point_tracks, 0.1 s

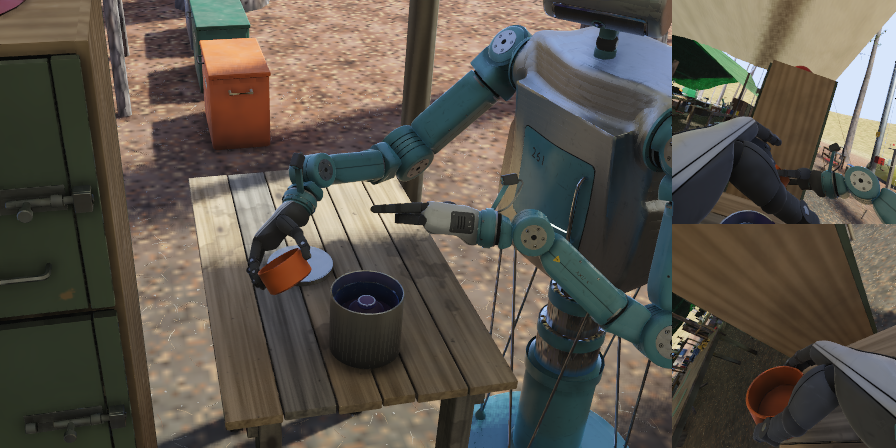R -93 73 1422, 25 67 -70, -86 48 15, 78, tips 16 0 124, 21 94 126, 4 94 125. L 108 -23 1396, -72 -9 68, 68 3 73, 72, tips 15 12 123, 15 -105 124, 6 -44 74. Base. Camera 992, 2 -85 -53
0: (268.1, 219.4, 1.506)
1: (305.7, 251.8, 1.414)
2: (257.3, 278.9, 1.430)
3: (0.016, 0.000, 0.124)
4: (0.021, 0.094, 0.126)
5: (0.004, 0.094, 0.125)
10: (456.9, 215.9, 1.314)
11: (415.0, 210.7, 1.429)
12: (381.2, 208.6, 1.362)
13: (0.015, 0.012, 0.123)
14: (0.015, -0.105, 0.124)
15: (0.006, -0.044, 0.074)
base: (0.000, 0.000, 0.000)

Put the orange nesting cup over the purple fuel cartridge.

0: (275.0, 215.9, 1.515)
1: (306.8, 241.2, 1.413)
2: (269.7, 269.5, 1.429)
3: (0.017, 0.012, 0.125)
4: (0.020, 0.084, 0.127)
5: (0.004, 0.090, 0.125)
10: (456.9, 215.8, 1.314)
11: (415.1, 210.5, 1.429)
12: (381.1, 208.4, 1.362)
13: (0.015, 0.013, 0.122)
14: (0.015, -0.106, 0.124)
15: (0.006, -0.044, 0.073)
